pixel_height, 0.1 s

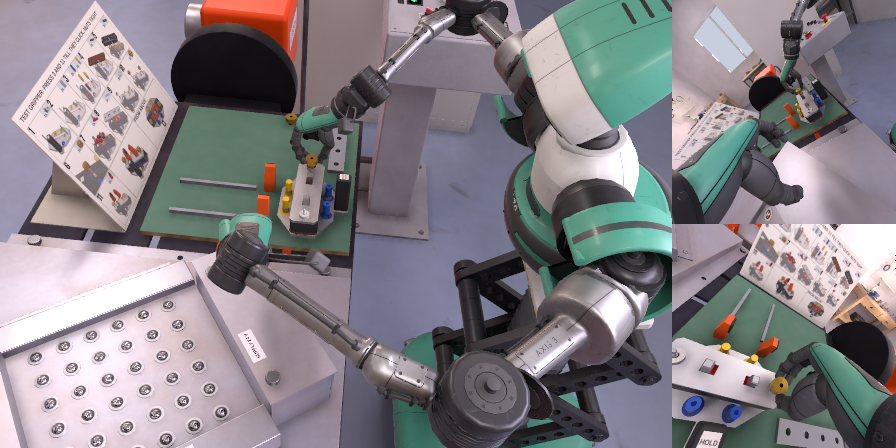R 12 862 997, 1 100 -1, -96 1 29, 14, tips 10 31 123, 24 61 125, 6 59 124, -9 40 62, -21 39 56. L -67 772 637, -1 98 21, 2 21 -98, 67, tips 15 -6 125, 24 -88 126, 6 -88 125, -10 -40 66, -21 -39 59. Base. Camera 951, 5 73 68, 100 -7 0

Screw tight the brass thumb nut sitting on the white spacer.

R310157089501539501486t510525491i497486495m499490495r500500497l500501498 L258259178500500500501t500500500i500500500m500500500r500500500l500500499 B500500500
